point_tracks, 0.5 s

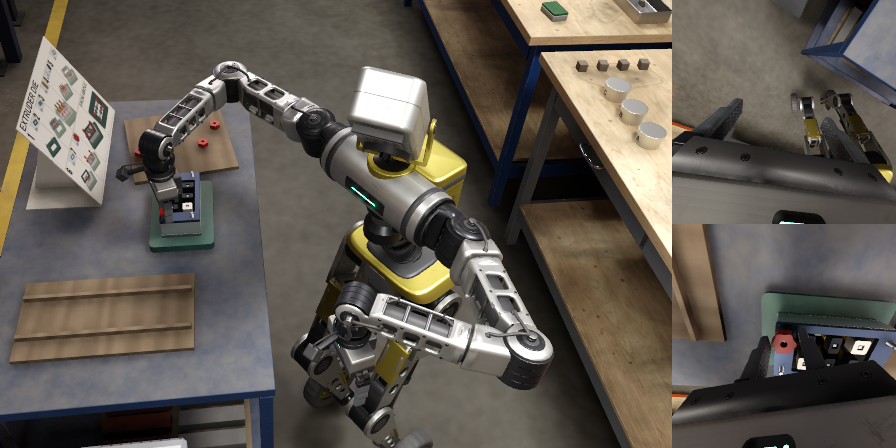R -417 -29 1723, -6 71 70, -43 -65 63, 39. L 21 284 1331, -6 71 70, -38 -67 64, 110. Base. Camera 1320, 6 -71 -71
0: (159.4, 173.8, 1.639)
1: (168.4, 218.8, 1.704)
2: (161.8, 203.4, 1.741)
10: (350.6, 334.7, 1.247)
11: (333.0, 346.1, 1.372)
12: (359.5, 401.0, 1.289)
base: (0.000, 0.000, 0.000)

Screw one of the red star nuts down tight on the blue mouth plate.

0: (159.5, 173.7, 1.639)
1: (165.8, 213.6, 1.717)
2: (164.5, 208.1, 1.730)
10: (350.6, 334.6, 1.246)
11: (333.0, 346.0, 1.372)
12: (359.5, 401.0, 1.289)
